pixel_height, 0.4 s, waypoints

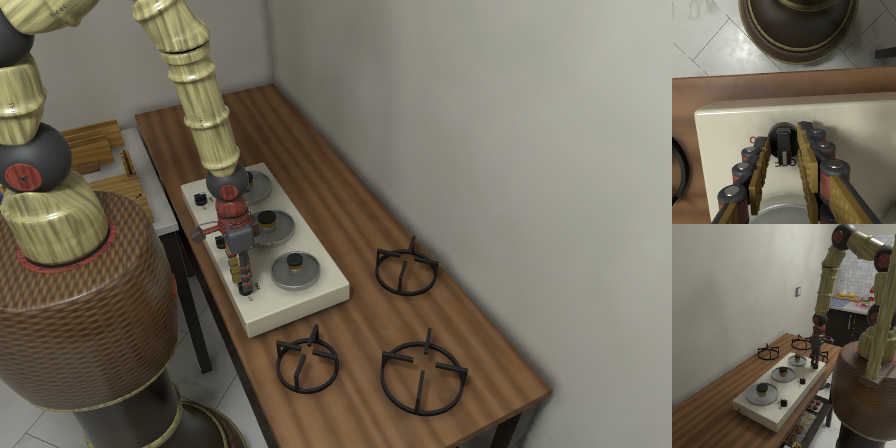R -218 897 846, 0 100 0, -44 0 90, 25. Base. Camera 1008, -1 66 76, 100 1 0

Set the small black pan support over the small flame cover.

R249278140500513500497 B500500500
